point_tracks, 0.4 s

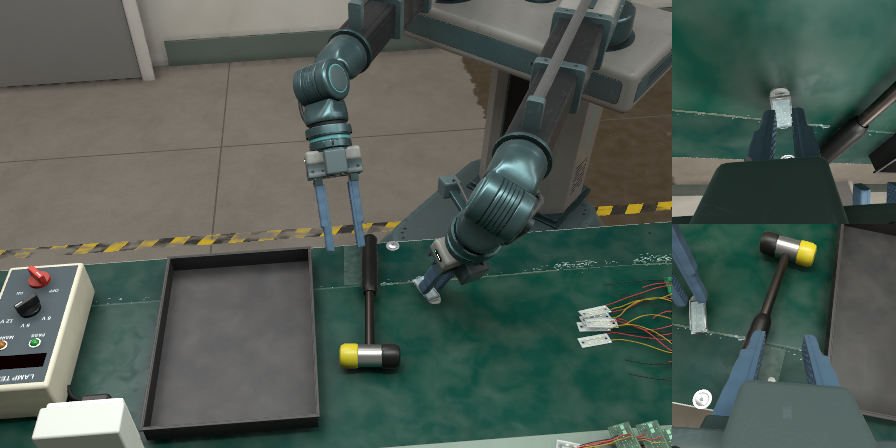R 13 26 1026, 15 99 -1, -98 14 -11, 34. L 143 88 1017, -21 45 87, -90 26 -35, 14. Camera 789, -4 -74 -68
0: (332.0, 160.8, 1.028)
1: (361.6, 237.8, 1.029)
2: (325.9, 243.2, 1.023)
10: (461.7, 248.4, 0.913)
11: (422.2, 285.9, 1.011)
12: (441.6, 279.3, 1.023)

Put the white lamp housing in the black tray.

0: (384.0, 170.4, 1.014)
1: (422.4, 242.7, 1.031)
2: (390.0, 253.7, 1.016)
10: (490.8, 246.0, 0.905)
11: (435.7, 285.2, 0.992)
12: (446.1, 283.1, 1.002)
